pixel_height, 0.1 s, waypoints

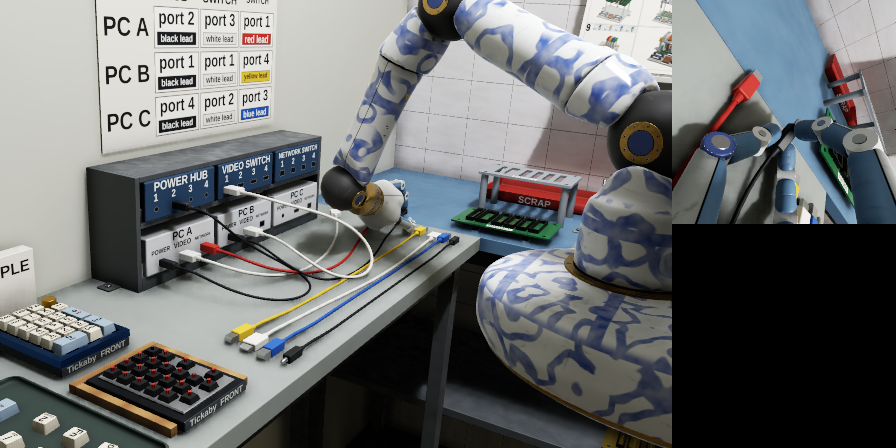R 147 359 1260, 47 38 79, 84 -47 -28, 14, tips 0 -12 146, 17 10 144, -10 9 146. Base. Camera 383, 2 29 96, 100 -6 0

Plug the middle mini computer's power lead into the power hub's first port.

R400212029499500501487t500505498i500500500m504495497 B500500500
